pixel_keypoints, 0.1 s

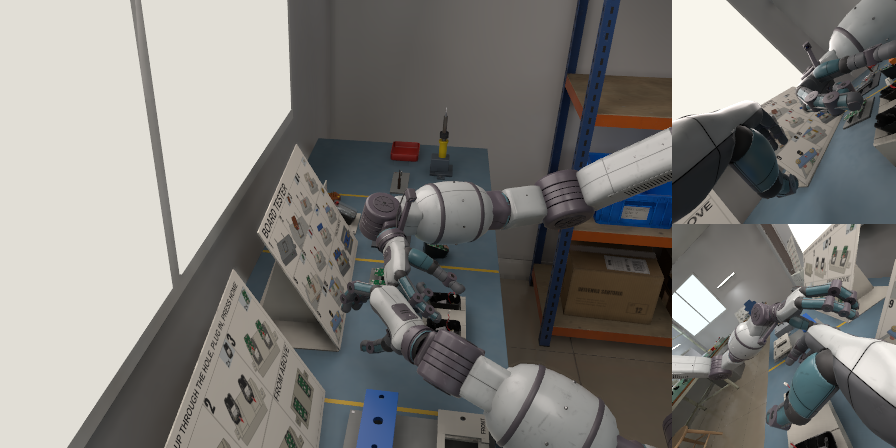R 212 149 1281, 78 58 -24, -54 44 -72, 56, tips 22 6 153, 21 110 154, 8 54 93. L 48 190 1234, -51 37 78, 29 92 -24, 57, tips 21 -19 153, 30 -97 155, 5 -97 154. Base. Camera 1660, 0 -87 -49

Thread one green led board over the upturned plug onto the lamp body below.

R556537517610584513587614517t500500500i500500500m500500500 L561623500531678500518619500t500500500i500500500m500500501 B500500500
